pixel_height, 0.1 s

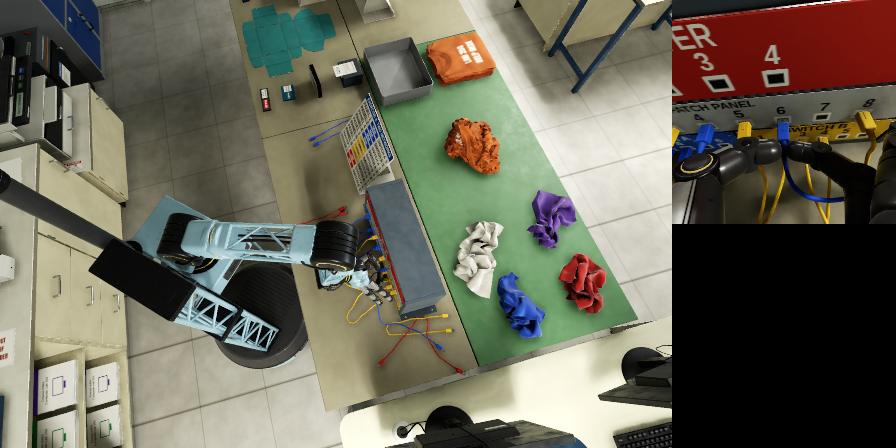R 109 1550 395, 77 60 22, 19 12 -97, 3, tips 0 -15 157, 30 121 160, 0 12 159, -30 125 157. Camera 1659, -5 93 37, 100 5 0

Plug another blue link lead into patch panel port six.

R381270108500500500502t500500501i500505496m500501501r500500500
